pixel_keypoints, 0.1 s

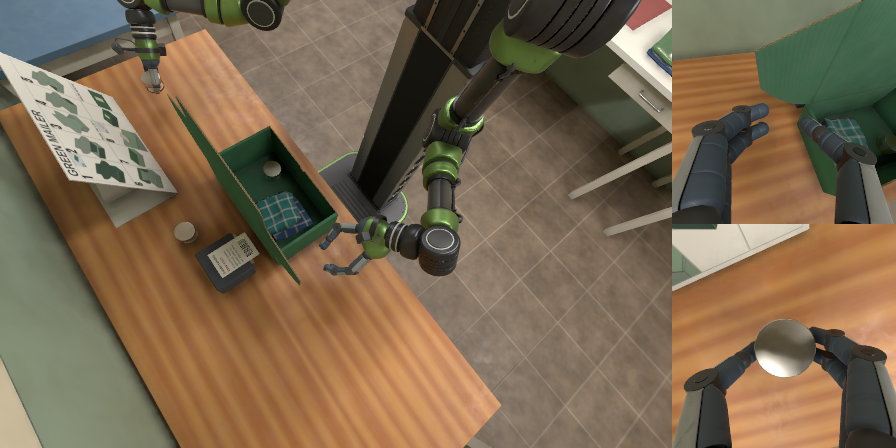R -571 -448 986, -34 38 86, -37 -89 25, 46, tips 0 -31 145, 12 33 147, -12 31 146. L -15 71 699, -85 38 38, -29 -92 27, 33, tips 0 26 145, 12 -25 147, -12 -24 147. Base. Camera 934, 12 -32 -94

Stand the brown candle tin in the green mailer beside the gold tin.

R321239473329299478326280474t500516496i500484496m500489497 L540517500489527501497565499t500500500i500501500m500500500 B500500500
